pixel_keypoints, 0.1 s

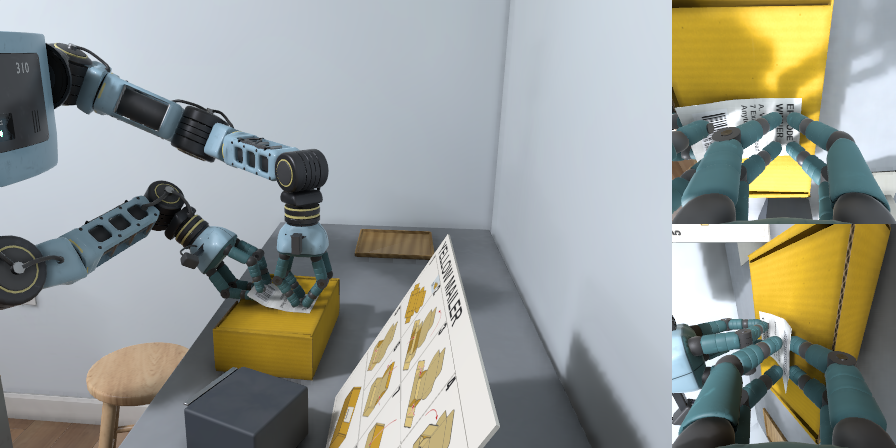R -137 109 1035, 77 64 4, -61 72 33, 3, tips 19 -9 131, 19 10 131, -19 11 131, -19 -9 131. L -56 124 1024, 0 96 28, 98 5 -18, 4, tips 18 11 131, 19 -10 131, -19 -10 131, -19 10 131. Base. Camera 501, 0 -96 -28

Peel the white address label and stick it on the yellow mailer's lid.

R369526500431576495414605505t500487500i500517499m500511500r500487500 L466511502475610501458608502t500500500i500498501m500499501r500501500
